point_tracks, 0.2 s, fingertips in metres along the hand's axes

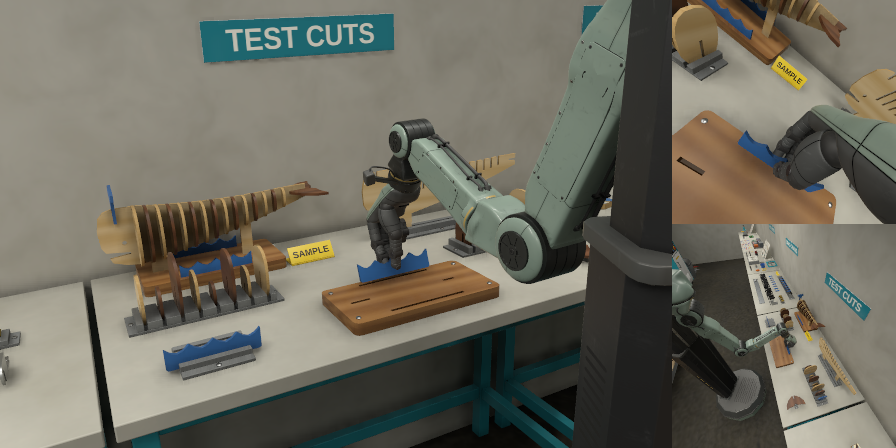R 116 77 1197, 17 98 4, -39 3 92, 1, tips 19 45 148, 30 64 150, 8 64 150, -14 51 68. Base. Camera 1307, -5 -95 -31
0: (381.5, 202.7, 1.192)
1: (393.7, 260.4, 1.187)
2: (388.9, 260.1, 1.206)
3 thumb: (0.019, 0.045, 0.148)
4 index: (0.030, 0.064, 0.150)
5 middle: (0.008, 0.064, 0.150)
6 ring: (-0.014, 0.051, 0.068)
base: (0.000, 0.000, 0.000)

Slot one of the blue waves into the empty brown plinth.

0: (382.0, 204.9, 1.191)
1: (393.2, 262.8, 1.191)
2: (388.3, 262.1, 1.209)
3 thumb: (0.022, 0.061, 0.142)
4 index: (0.029, 0.056, 0.147)
5 middle: (0.007, 0.056, 0.146)
